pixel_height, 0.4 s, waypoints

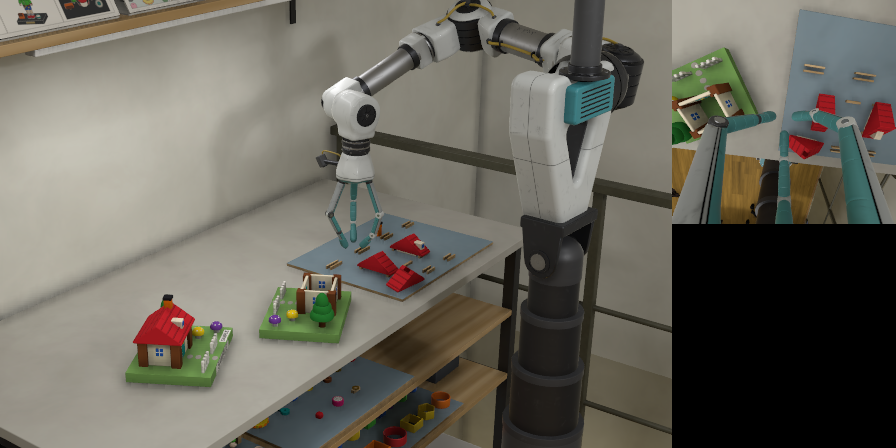R 40 890 2130, -1 100 0, 85 1 52, 28, tips 0 -21 200, 17 10 199, -17 11 199. Base. Camera 1001, 0 37 93, 100 0 0

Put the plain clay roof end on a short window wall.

R379239082500458498501t500500500i499499500m500500500
